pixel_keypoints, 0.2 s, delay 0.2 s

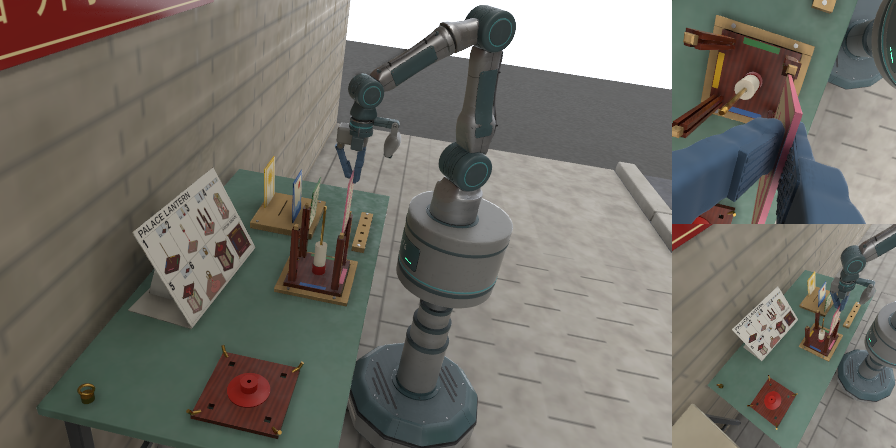R 50 -132 1462, -11 85 51, 98 19 -10, 3. Base. Camera 985, 11 -85 -51

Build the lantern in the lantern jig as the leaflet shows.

R519403523512459522516460523 B500500500
